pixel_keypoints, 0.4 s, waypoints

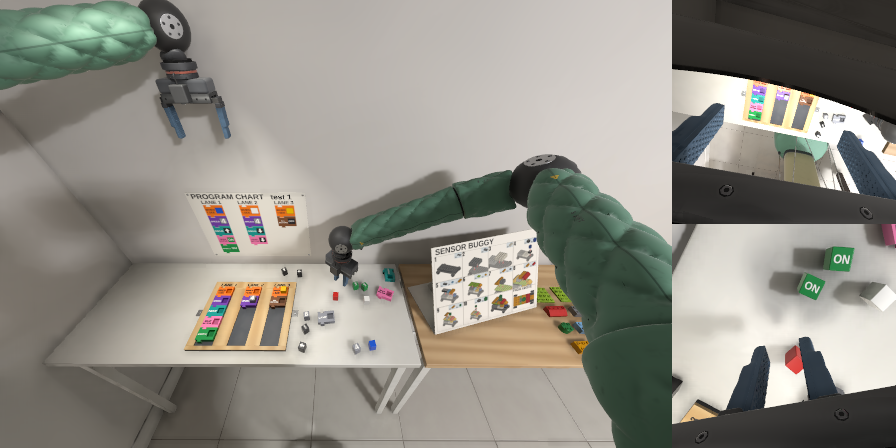R 18 209 840, -1 77 64, 79 40 -47, 30. L -346 -239 587, 0 78 63, 100 0 0, 110. Camera 763, 0 -77 -63

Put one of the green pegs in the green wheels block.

R532550519524575521532588512 L348283502392364502343364502
